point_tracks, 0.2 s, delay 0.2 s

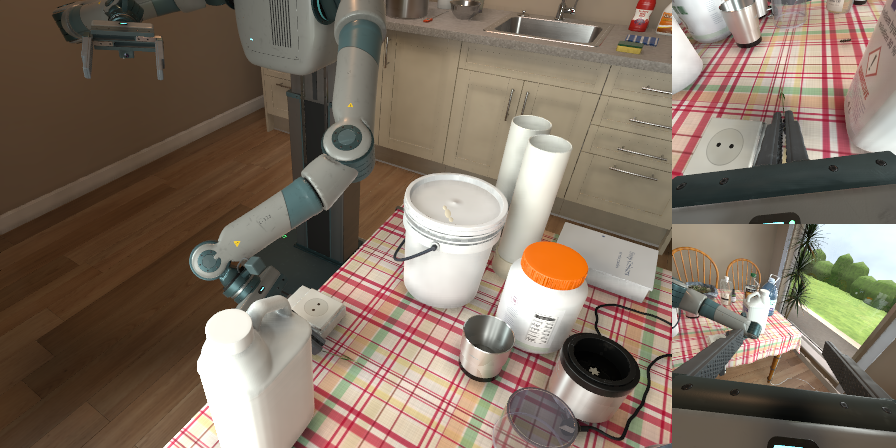R -445 -321 956, 27 76 -59, -94 8 -33, 128. L -39 234 880, 75 65 14, -34 56 -76, 6. Camera 736, 0 -80 -59
0: (123.5, 40.2, 1.026)
1: (161.1, 71.3, 0.981)
2: (84.1, 69.2, 0.932)
10: (267.3, 304.9, 0.863)
11: (312.3, 348.8, 0.871)
12: (317.4, 338.6, 0.890)

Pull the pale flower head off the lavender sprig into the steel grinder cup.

0: (123.7, 40.1, 1.027)
1: (161.2, 71.3, 0.981)
2: (84.2, 69.1, 0.932)
10: (266.2, 292.2, 0.842)
11: (312.6, 336.7, 0.850)
12: (317.3, 327.4, 0.868)
